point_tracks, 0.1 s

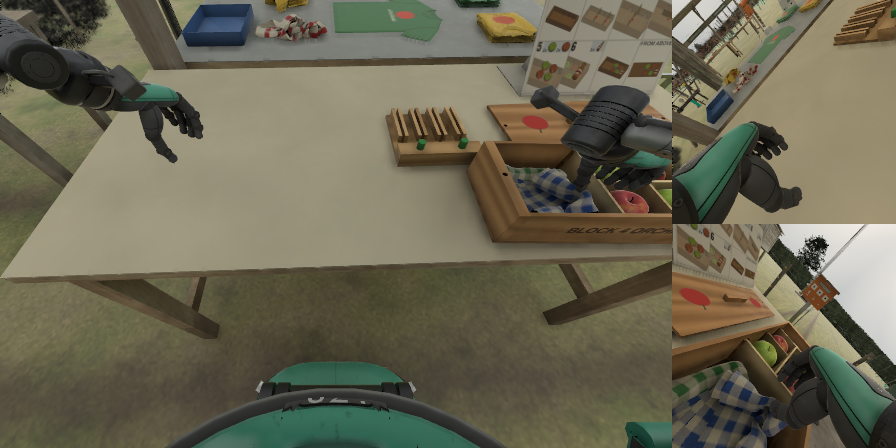R 473 -80 472, 31 51 80, 90 -43 -7, 28, tips 15 25 124, 21 68 125, 4 68 125, -12 69 122, -28 70 109. L -288 -152 487, 0 56 83, -31 79 -53, 56, tips 15 -11 124, 21 -82 125, 4 -82 125, -13 -83 122, -28 -85 109. Base. Head 0 49. Camera 452, 0 -55 -83
0: (634.0, 126.0, 0.376)
1: (580.4, 185.1, 0.474)
2: (605.9, 173.6, 0.471)
3: (0.015, 0.025, 0.124)
4: (0.021, 0.068, 0.125)
5: (0.004, 0.068, 0.125)
6: (-0.012, 0.069, 0.122)
7: (-0.028, 0.070, 0.109)
10: (143.3, 77.3, 0.388)
11: (169.6, 155.5, 0.467)
12: (194.5, 130.3, 0.508)
13: (0.015, -0.011, 0.124)
14: (0.021, -0.082, 0.125)
15: (0.004, -0.082, 0.125)
16: (-0.013, -0.083, 0.122)
17: (-0.028, -0.085, 0.109)
base: (0.000, 0.000, 0.000)
head: (-0.001, 0.849)

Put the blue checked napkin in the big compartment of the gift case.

0: (651.4, 115.5, 0.364)
1: (588.0, 179.3, 0.462)
2: (613.0, 167.7, 0.462)
3: (0.015, 0.024, 0.124)
4: (0.021, 0.069, 0.125)
5: (0.004, 0.069, 0.125)
6: (-0.012, 0.069, 0.121)
7: (-0.028, 0.071, 0.109)
10: (143.3, 77.3, 0.387)
11: (169.5, 155.6, 0.467)
12: (194.5, 130.2, 0.507)
15: (0.004, -0.083, 0.125)
16: (-0.013, -0.082, 0.122)
